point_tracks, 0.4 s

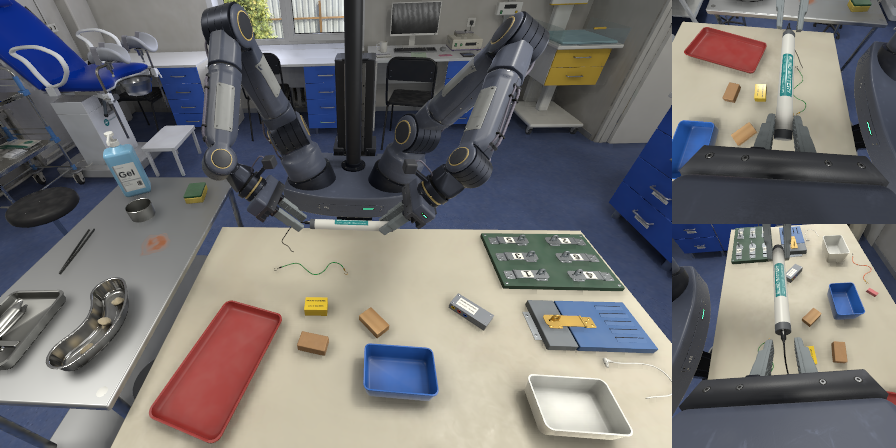R -90 -7 766, 75 57 34, -10 60 -79, 29. L 117 2 747, -66 52 54, 10 -65 76, 24. Base. Camera 729, -3 -76 -65
0: (257.4, 190.4, 0.725)
1: (300.1, 214.3, 0.786)
2: (296.3, 226.4, 0.747)
10: (425.6, 195.0, 0.683)
11: (384.2, 217.8, 0.764)
12: (384.5, 229.9, 0.730)
base: (0.000, 0.000, 0.000)

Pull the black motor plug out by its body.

0: (261.3, 191.3, 0.726)
1: (303.1, 216.5, 0.784)
2: (300.2, 226.2, 0.752)
10: (426.0, 195.1, 0.683)
11: (384.4, 220.9, 0.754)
12: (384.5, 226.3, 0.739)
